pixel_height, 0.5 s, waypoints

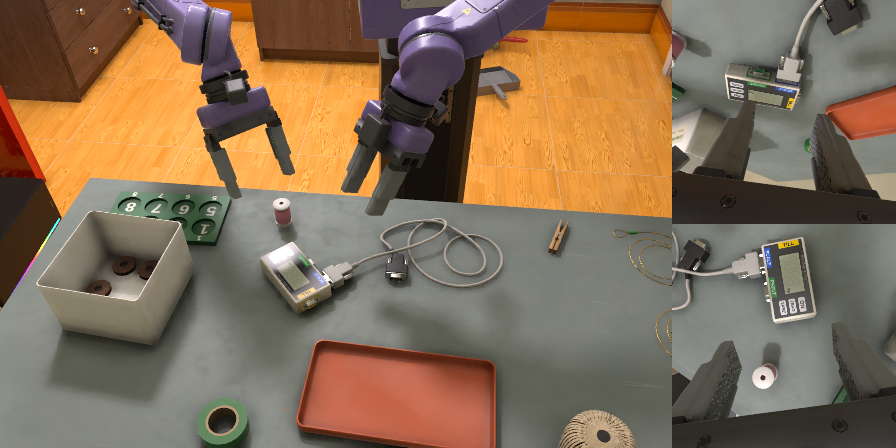R -138 582 701, 27 87 -42, -83 0 -55, 78. L 13 578 650, -42 86 -27, 56 1 -83, 48. Camera 718, -3 70 72, 100 5 0

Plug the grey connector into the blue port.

done
